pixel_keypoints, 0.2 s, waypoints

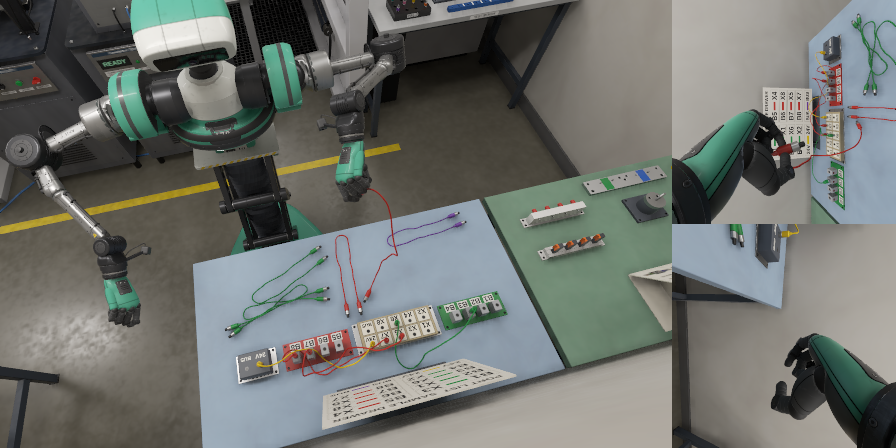R -611 276 1023, -44 83 34, 77 54 -32, 14, tips 17 27 107, 17 67 108, 7 43 75, -10 40 66, -22 39 59. L 71 -72 895, 55 64 54, 51 -77 39, 2, tips 18 -34 106, 19 -57 108, 6 -45 63, -10 -43 56, -22 -42 50. Base. Camera 2021, -3 -47 -88

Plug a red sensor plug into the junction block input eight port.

R296594500282636501291650499t500500500i500500500m500500499r500500500l500500500 L497372442528429438525435441t502489494i502512493m500501501r500500500l501501501
